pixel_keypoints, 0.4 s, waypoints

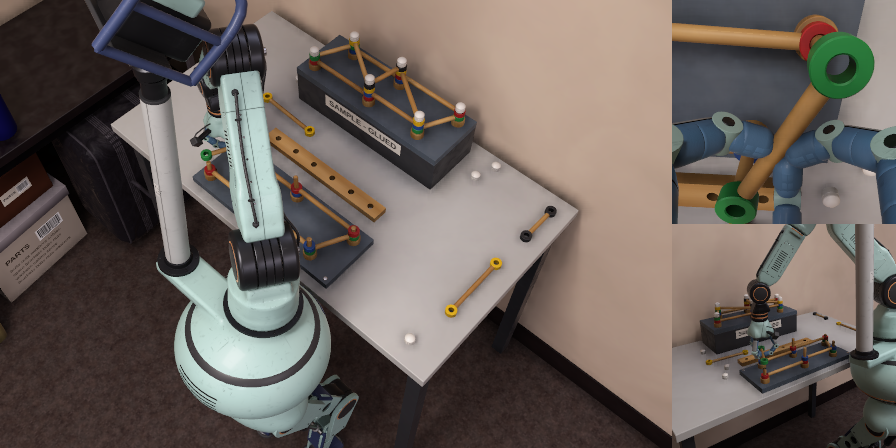R -269 -186 1901, 1 55 84, -37 -78 51, 5, tips 0 -15 131, 6 6 129, -6 6 130. Base. Camera 1576, -1 -55 -83

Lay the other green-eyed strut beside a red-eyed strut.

R387342504395394504393387503t500517487i482487480m519486479 B499500500
